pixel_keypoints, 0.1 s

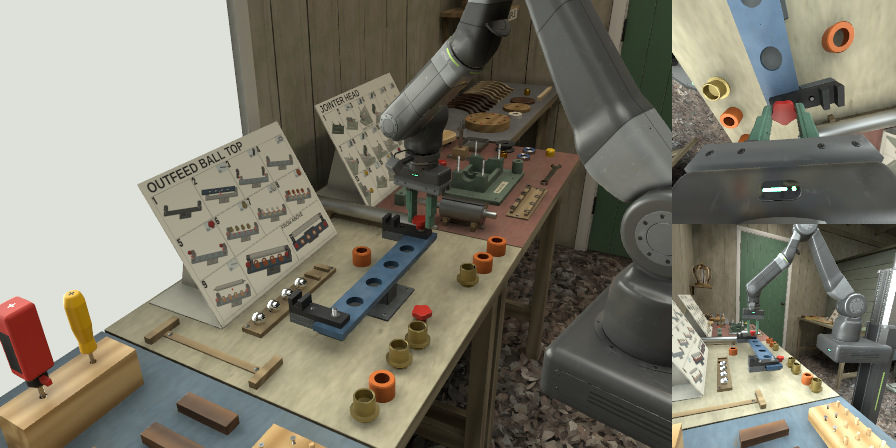R 179 -11 1208, 4 90 44, -74 -26 61, 33. Base. Camera 633, -4 -90 -44

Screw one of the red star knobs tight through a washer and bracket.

R585411500588497498578485501 B500500500
